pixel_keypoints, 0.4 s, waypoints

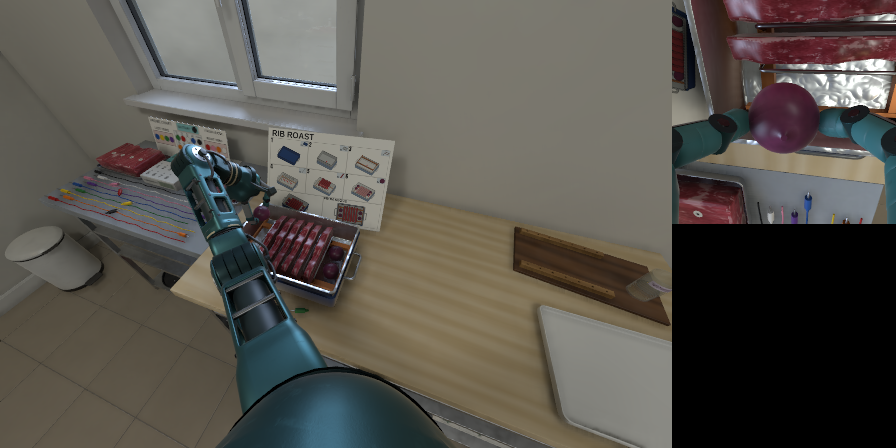R -245 -42 736, 3 54 84, -77 55 -33, 93, tips 0 -35 152, 30 17 152, -82 47 145. Base. Head 0 47. Camera 639, 0 -68 -73

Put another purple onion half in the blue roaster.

R404439506432466501403492508t500509498i489493497m500500500 B500500501
